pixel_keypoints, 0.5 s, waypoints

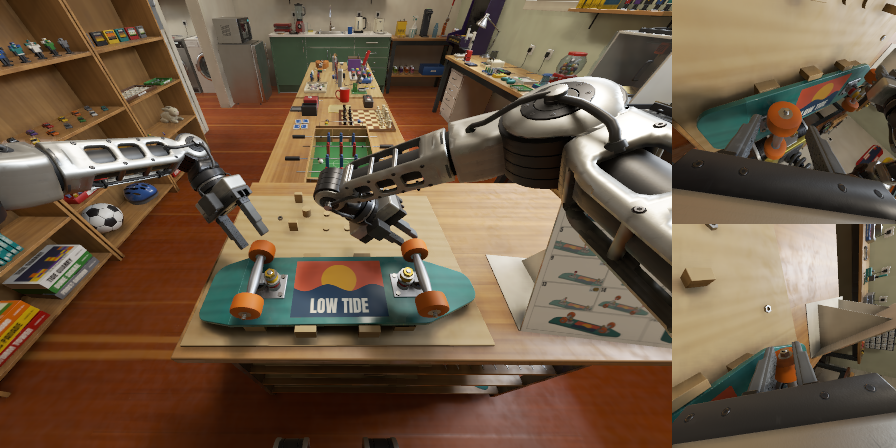R 155 29 499, 77 44 45, 63 -55 -55, 23. L -183 27 484, 56 82 14, 77 -45 -46, 63. Base. Head 0 45. Camera 470, 0 -71 -71

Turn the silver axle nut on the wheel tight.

R566450420562516471585508494 L380448500 B500500500 E499500
